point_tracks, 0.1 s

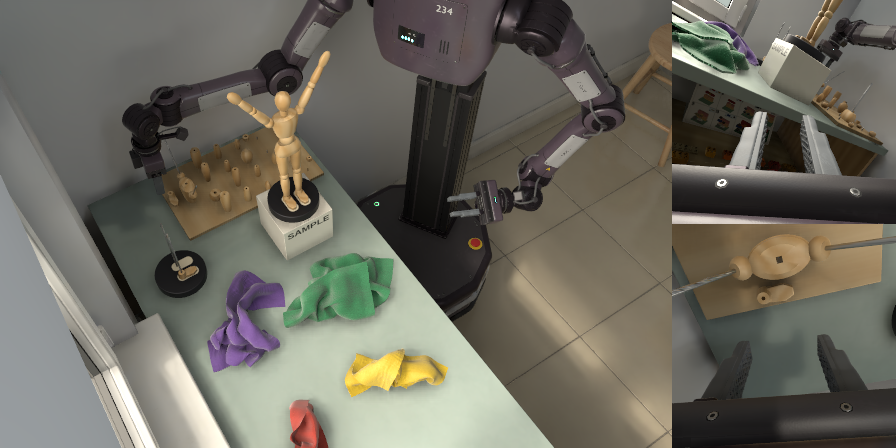R -458 -111 1739, -4 61 79, 42 73 -54, 59. L 310 -46 1786, -97 11 -20, -15 -97 17, 30. Base. Camera 2207, -2 -58 -82
0: (147.1, 147.0, 1.643)
1: (151.3, 168.9, 1.760)
2: (159.8, 190.5, 1.717)
10: (495.5, 200.5, 1.810)
11: (451.5, 196.2, 1.790)
12: (454.9, 214.6, 1.782)
base: (0.000, 0.000, 0.000)

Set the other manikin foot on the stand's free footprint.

0: (155.2, 148.9, 1.667)
1: (160.0, 169.8, 1.785)
2: (170.9, 190.4, 1.744)
10: (495.6, 200.6, 1.810)
11: (451.6, 196.3, 1.790)
12: (455.0, 214.8, 1.781)
